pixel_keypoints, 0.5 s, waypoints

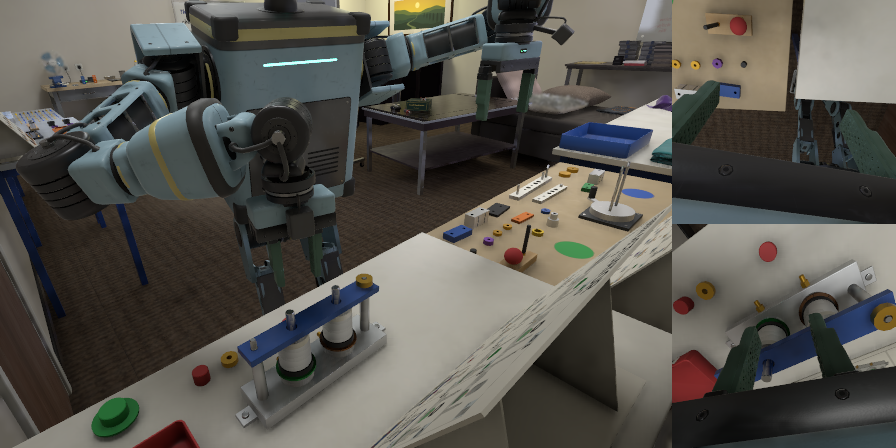R -56 70 562, 4 89 44, 91 -22 35, 45. L 331 -227 759, 4 89 45, -86 26 -44, 110. Base. Camera 462, -4 -89 -45

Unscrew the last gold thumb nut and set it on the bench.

R508441521491546564529560475 L675229500 B500500500
